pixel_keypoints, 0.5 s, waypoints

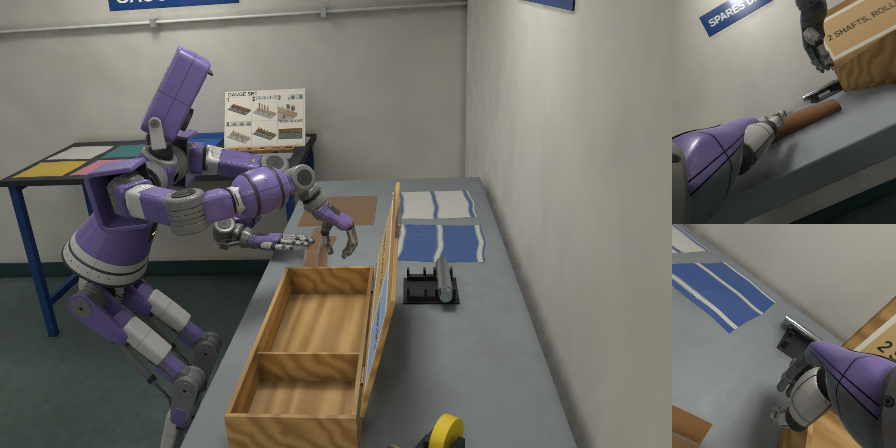R 5 69 1634, -3 93 38, 99 7 -9, 22, tips 15 28 124, 21 65 125, 4 65 126, -13 66 122. L -149 126 1872, 56 82 12, -82 53 22, 30, tips 55 -104 75, 27 -144 97, 5 -154 101, -17 -146 96. Base. Camera 1628, -6 -93 -37

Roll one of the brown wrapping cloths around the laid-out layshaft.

R502474500495537500508538500t499499500i500500500m500500500r500500500 L435511499452565498462555499i500500500m500501502r499503504
